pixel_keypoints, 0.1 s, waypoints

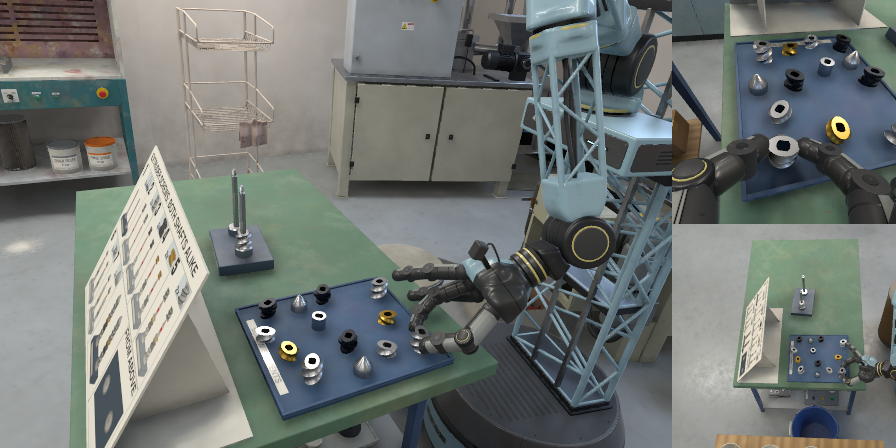R 145 174 758, -83 55 12, -19 -47 86, 24, tips 0 -26 175, 30 120 161, 0 22 177, -30 121 160. Camera 532, 6 -89 -46

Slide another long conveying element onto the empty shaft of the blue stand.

R653589492593658500586641484t500517494i500490508m500476490r500489508
